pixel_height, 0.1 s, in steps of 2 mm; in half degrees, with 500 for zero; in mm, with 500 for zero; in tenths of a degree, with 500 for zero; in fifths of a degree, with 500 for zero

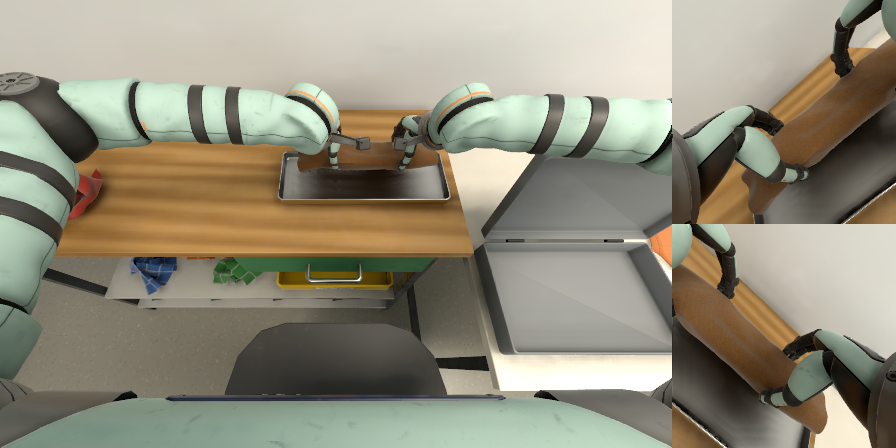R 134 419 391, -14 99 2, -6 -3 100, 53, tips 13 7 105, 18 73 105, 3 73 105. L -1 419 391, 14 99 2, -4 3 -100, 52, tips 13 -7 105, 18 -72 105, 4 -72 105. Base. Head 0 55. Camera 1354, 0 88 47, 100 0 0

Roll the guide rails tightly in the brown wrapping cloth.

R399149473500500500485t503540488i499471495m500484497 L335149473500500500485t503460488i499527494m500516497 E499500
